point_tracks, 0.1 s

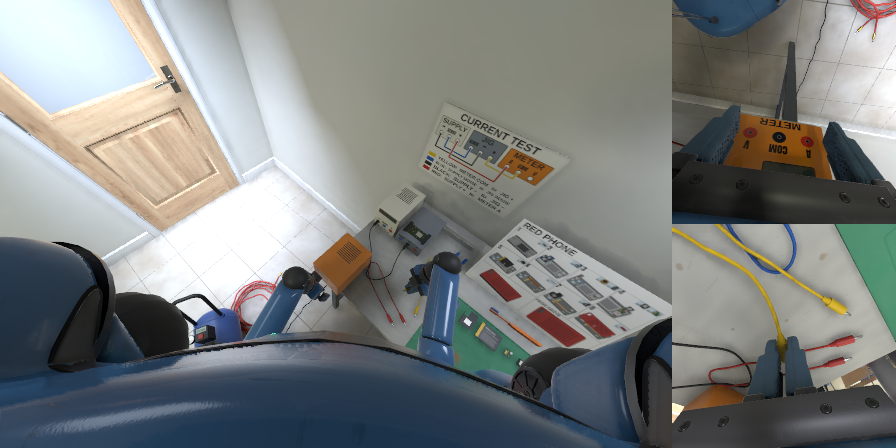R 279 242 838, -21 56 80, 22 83 -51, 10. L -73 238 843, 19 35 92, -70 -60 38, 94. Base. Camera 906, 0 -53 -85
0: (426.9, 276.0, 0.742)
1: (408.0, 283.8, 0.846)
2: (411.2, 291.8, 0.830)
10: (306.0, 282.6, 0.733)
11: (305.7, 275.7, 0.864)
12: (326.1, 297.2, 0.821)
base: (0.000, 0.000, 0.000)

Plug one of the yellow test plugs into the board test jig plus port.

0: (427.3, 272.8, 0.747)
1: (409.4, 279.3, 0.854)
2: (409.5, 284.5, 0.844)
10: (305.9, 282.7, 0.733)
11: (305.7, 275.7, 0.864)
12: (326.1, 297.2, 0.821)
